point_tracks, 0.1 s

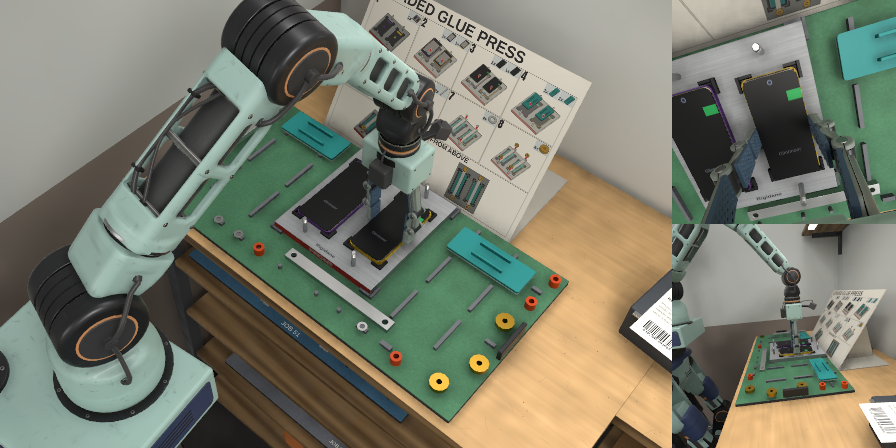R 92 -7 1391, -1 62 78, 75 53 -41, 64. Base. Camera 1137, 1 -62 -78
0: (395.4, 169.6, 1.297)
1: (371.0, 205.4, 1.408)
2: (410.4, 232.0, 1.373)
base: (0.000, 0.000, 0.000)

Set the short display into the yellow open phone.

0: (395.2, 170.5, 1.299)
1: (373.1, 207.6, 1.408)
2: (408.0, 231.2, 1.377)
